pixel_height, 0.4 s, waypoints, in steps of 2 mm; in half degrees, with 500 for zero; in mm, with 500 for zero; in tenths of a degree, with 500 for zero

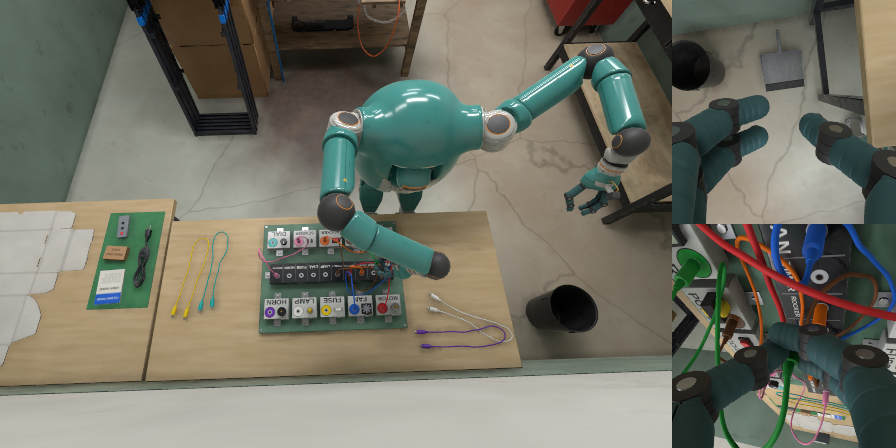R 138 1005 274, -50 82 26, -12 23 -97, 0, tips 0 -6 142, 12 -1 144, -12 15 147. L 735 888 414, -1 94 -33, -99 5 15, 20, tips 0 19 146, 12 -18 147, -12 -18 147. Base. Camera 1951, -1 93 38, 100 1 0

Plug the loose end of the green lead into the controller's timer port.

R378267455500500501500t500505499i500497498m500488495 L577207532500500500501t500500500i500500500m500500500
